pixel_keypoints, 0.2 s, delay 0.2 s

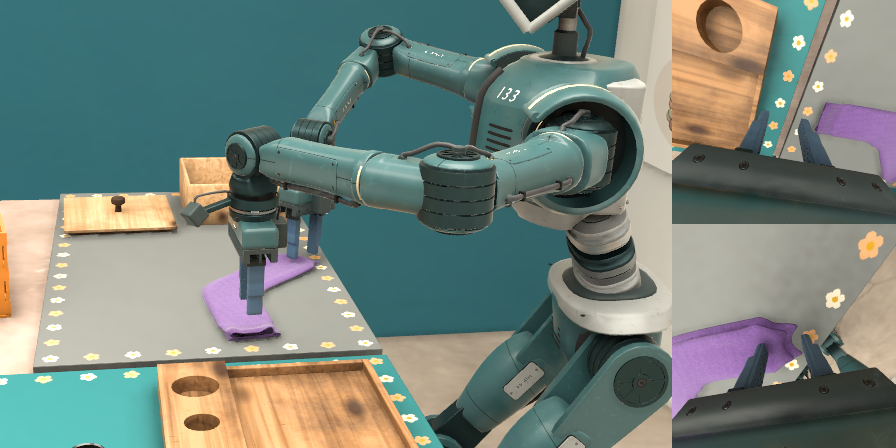R -61 46 1834, -8 97 24, 62 -14 77, 47. L -117 102 1374, -5 94 34, -27 -34 90, 41. Base. Camera 1412, 4 -95 -30

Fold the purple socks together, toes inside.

R471448501454547501478539501 L417486500 B500500500
